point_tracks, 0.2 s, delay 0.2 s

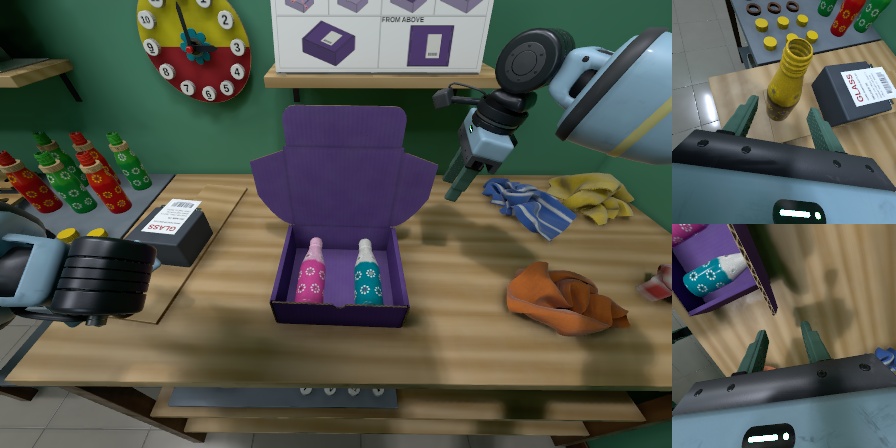R 217 -73 485, -18 65 74, 21 -71 68, 46. L -366 94 413, -66 20 73, 52 -58 63, 69. Base. Head 0 43. Camera 1251, 0 -73 -68
0: (490.4, 124.4, 0.397)
1: (452.2, 195.2, 0.463)
2: (449.1, 173.9, 0.508)
10: (107.0, 278.9, 0.326)
11: (133.6, 263.1, 0.441)
12: (73.3, 303.3, 0.385)
base: (0.000, 0.000, 0.000)
head: (0.001, 0.752)

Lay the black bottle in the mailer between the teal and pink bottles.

0: (490.2, 124.3, 0.397)
1: (452.0, 195.1, 0.463)
2: (448.9, 173.9, 0.508)
10: (105.3, 280.8, 0.368)
11: (130.1, 265.9, 0.483)
12: (75.2, 302.5, 0.427)
head: (-0.002, 0.751)
